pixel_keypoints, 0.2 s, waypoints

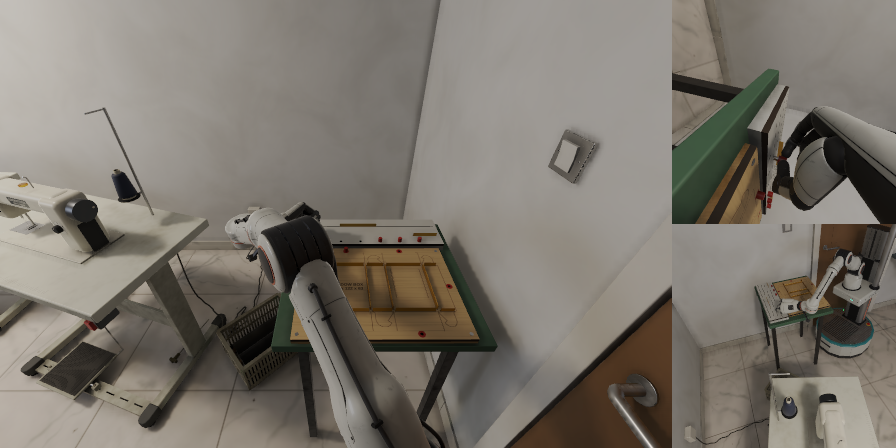R -44 41 992, 89 35 29, 0 -64 77, 0, tips 25 53 154, 26 82 157, 9 64 91, -15 60 81, -31 59 74. Base. Head -23 36. Camera 1473, 0 -81 -59

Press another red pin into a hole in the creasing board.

R455498499487520495487511503t500504498i501496498m500499501r500500500l501500500 B500500500
